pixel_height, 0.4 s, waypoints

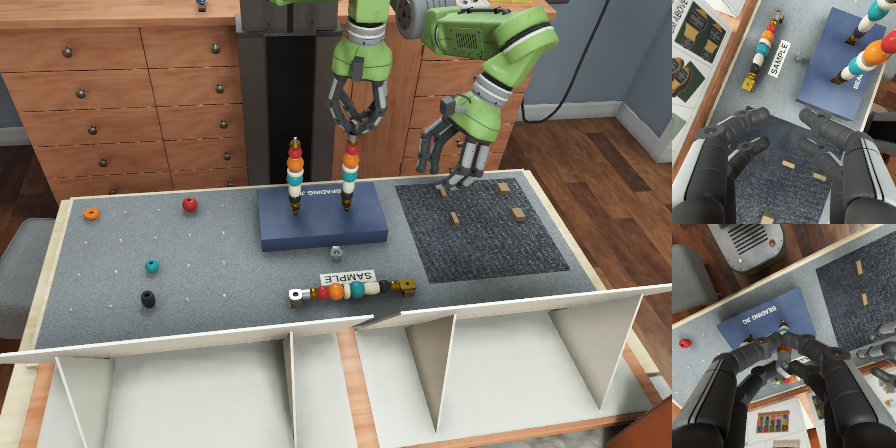R 67 523 771, 0 100 0, 97 0 -22, 0, tips 18 -8 146, 18 5 146, -18 13 147, -18 -11 147. L 210 578 700, -37 90 -21, -49 0 87, 31, tips 18 23 147, 18 -23 147, -18 -24 146, -18 24 147. Base. Camera 757, 4 71 70, 100 -6 0

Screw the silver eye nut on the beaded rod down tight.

R357119235500513500500t500503499i500495498m500493497r500508497 L437174179499500501501t500500499i500500500m500500500r500500500 B501499500
